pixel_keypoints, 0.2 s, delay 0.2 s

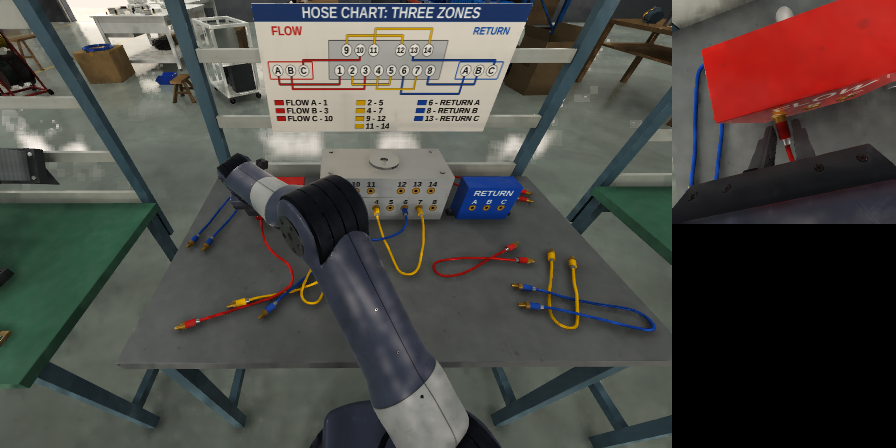R -218 -36 805, 0 35 94, 100 -1 1, 24. Base. Head 0 44. Camera 585, 0 -72 -69

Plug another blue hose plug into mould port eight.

R414448475418476479435476479 B500500500 E499500
